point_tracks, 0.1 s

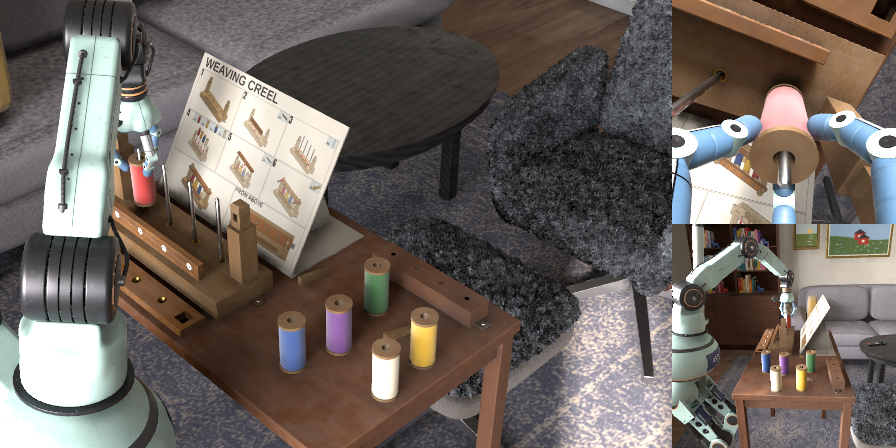R -375 -116 2043, 0 82 58, -55 -48 68, 39, tips 0 -27 146, 24 14 146, -24 14 146. Base. Camera 1229, 0 -82 -58
0: (132.8, 107.8, 1.974)
1: (146.6, 169.4, 2.023)
2: (133.5, 155.8, 2.063)
3: (0.000, -0.027, 0.146)
4: (0.024, 0.014, 0.146)
5: (-0.024, 0.014, 0.146)
base: (0.000, 0.000, 0.000)

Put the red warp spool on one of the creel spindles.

0: (133.7, 114.6, 1.982)
1: (145.8, 174.0, 2.037)
2: (135.9, 163.7, 2.067)
3: (0.000, -0.014, 0.141)
4: (0.006, 0.005, 0.137)
5: (-0.005, 0.005, 0.137)
